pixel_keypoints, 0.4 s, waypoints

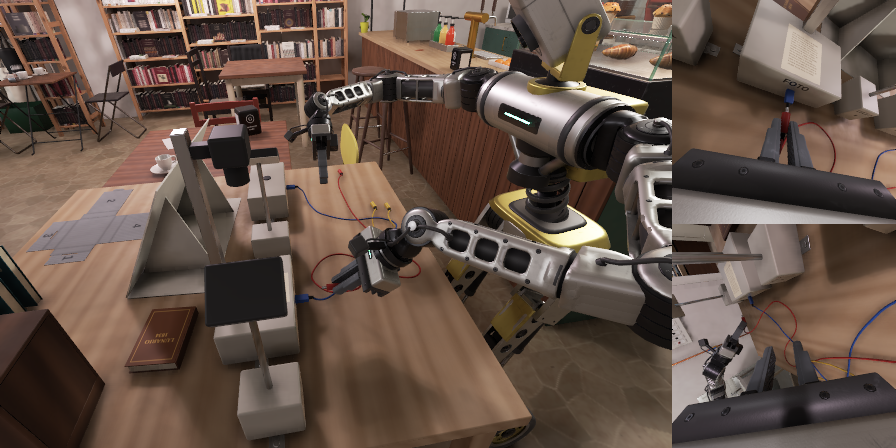R -32 -123 879, 9 96 -26, -4 26 96, 26. L 7 115 648, -65 53 55, -13 -79 60, 11. Base. Camera 556, -3 -82 -57

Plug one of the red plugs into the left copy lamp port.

R483366500 L569637323515694307518712306 B500500500
